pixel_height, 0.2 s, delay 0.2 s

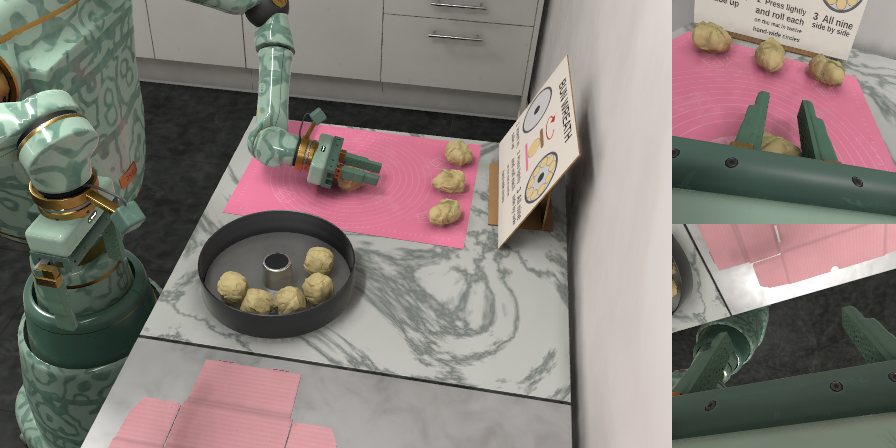R -288 657 678, 0 100 0, -26 0 -97, 110. L 72 925 1262, 96 21 -16, -16 0 -99, 30. Base. Camera 964, 0 64 77, 100 0 0

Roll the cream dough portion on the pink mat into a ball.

R091282308 L348181045500500500500 B500500500
